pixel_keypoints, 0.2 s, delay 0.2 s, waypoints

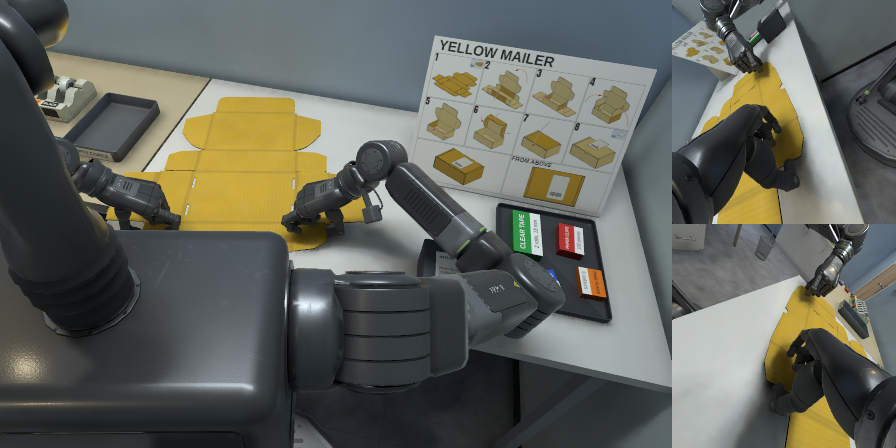R -46 20 894, -11 63 77, -99 -6 -9, 30, tips 17 15 108, 16 76 108, 6 44 75, -10 40 67, -21 39 60. L -355 19 883, 5 63 77, -100 5 2, 29, tips 17 -16 108, 16 -76 108, 6 -44 74, -10 -40 66, -21 -39 60. Base. Camera 712, 3 -64 -77

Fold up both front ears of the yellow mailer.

R470428460477496464455494464t500502499i500501499m500500500r500500500l500500499 L300426461314494465337493465t499498499i500500500m500500500r500500500l501500499 B500500500
